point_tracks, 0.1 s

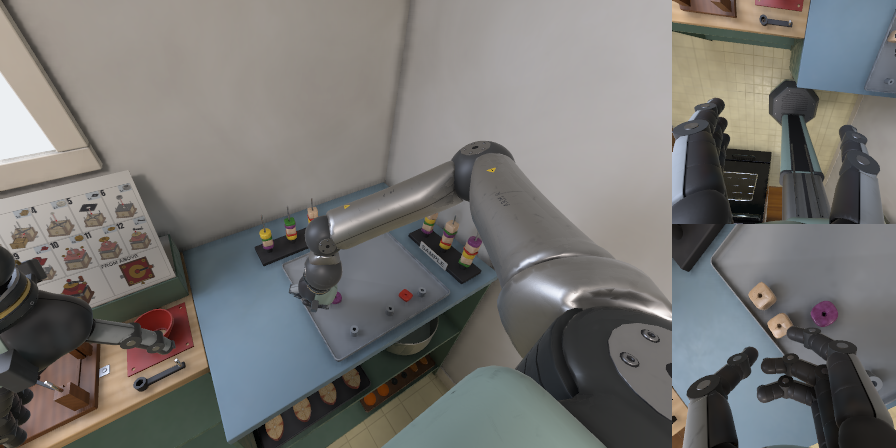R -58 198 761, -14 46 88, 98 19 5, 7, tips 0 -40 145, 23 12 147, 0 -15 123, -23 -20 110. L -290 184 340, 0 75 67, 85 -35 39, 126, tips 0 76 145, 23 -74 147, 0 -74 147, -23 -74 147. Base. Head -32 42. Camera 729, 0 -74 -67
0: (317.3, 284.4, 0.656)
1: (308.6, 295.6, 0.760)
2: (318.5, 297.4, 0.762)
3: (0.000, -0.040, 0.145)
4: (0.023, 0.012, 0.147)
5: (0.000, -0.015, 0.123)
6: (-0.023, -0.020, 0.110)
10: (19.3, 326.0, 0.260)
11: (160.1, 344.6, 0.368)
12: (14.8, 413.8, 0.311)
13: (0.000, 0.076, 0.145)
14: (0.023, -0.074, 0.147)
15: (0.000, -0.074, 0.147)
16: (-0.023, -0.074, 0.147)
base: (0.000, 0.000, 0.000)
head: (-0.554, 0.728)

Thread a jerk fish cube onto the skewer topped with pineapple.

0: (317.4, 284.2, 0.662)
1: (308.7, 295.4, 0.766)
2: (318.5, 297.2, 0.768)
4: (0.023, 0.012, 0.146)
10: (19.1, 326.1, 0.259)
11: (160.0, 344.7, 0.368)
12: (14.5, 413.9, 0.311)
